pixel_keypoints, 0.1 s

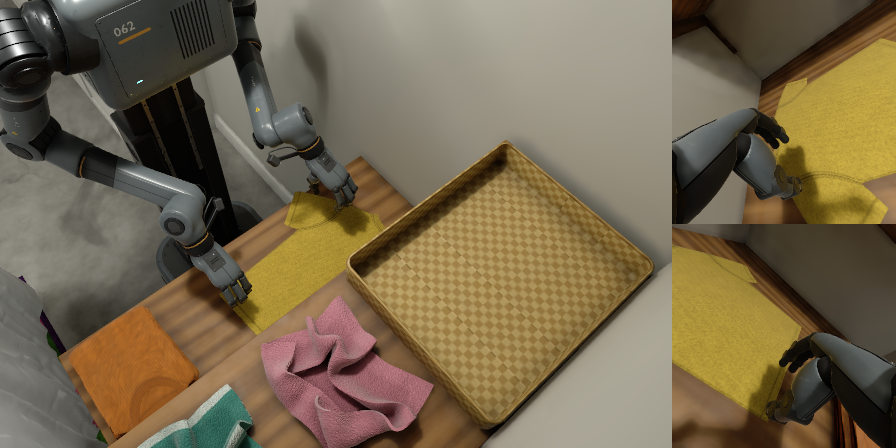R -241 136 1239, -3 49 87, 70 63 -34, 56, tips 17 12 123, 27 83 124, 6 85 125, -16 84 121. L -20 -66 1311, -3 49 87, -83 -50 25, 55, tips 17 -12 124, 27 -82 124, 6 -85 125, -16 -85 121. Base. Camera 2010, 2 -49 -87

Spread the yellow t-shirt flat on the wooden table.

R389555506387574505406602507t499500500i500497500m500498500r500499500 L482419515471451513494469516t500501500i500501500m500501500r500502500
